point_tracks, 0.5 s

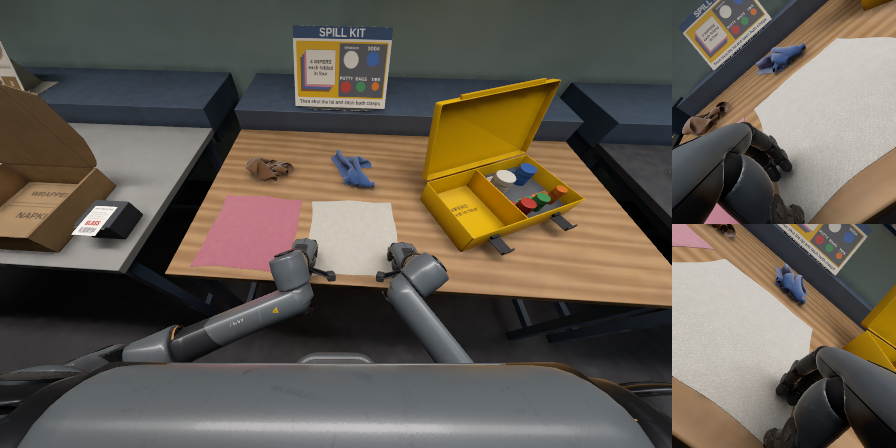R 178 130 689, 0 58 82, 6 -82 58, 38, tips 17 20 124, 26 74 125, 6 74 125, -13 40 66. L -78 120 692, -1 57 82, -5 82 -57, 37, tips 17 -20 123, 26 -74 125, 6 -73 124, -13 -40 67. Base. Head 0 55. Camera 660, 0 -57 -82
0: (402.2, 246.0, 0.591)
1: (393.5, 274.0, 0.673)
2: (391.9, 256.8, 0.706)
3: (0.017, 0.020, 0.124)
4: (0.026, 0.074, 0.125)
5: (0.006, 0.074, 0.125)
6: (-0.013, 0.040, 0.066)
10: (305.9, 242.4, 0.594)
11: (308.7, 270.6, 0.676)
12: (310.8, 253.5, 0.709)
13: (0.017, -0.020, 0.123)
14: (0.026, -0.074, 0.125)
15: (0.006, -0.073, 0.124)
16: (-0.013, -0.040, 0.067)
base: (0.000, 0.000, 0.000)
head: (0.001, 0.961)

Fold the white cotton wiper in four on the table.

0: (401.6, 247.2, 0.597)
1: (393.0, 274.8, 0.678)
2: (391.5, 257.8, 0.711)
3: (0.017, 0.020, 0.123)
4: (0.026, 0.073, 0.125)
5: (0.006, 0.073, 0.125)
10: (307.4, 244.3, 0.601)
11: (310.0, 272.0, 0.683)
12: (312.0, 255.0, 0.716)
15: (0.006, -0.074, 0.124)
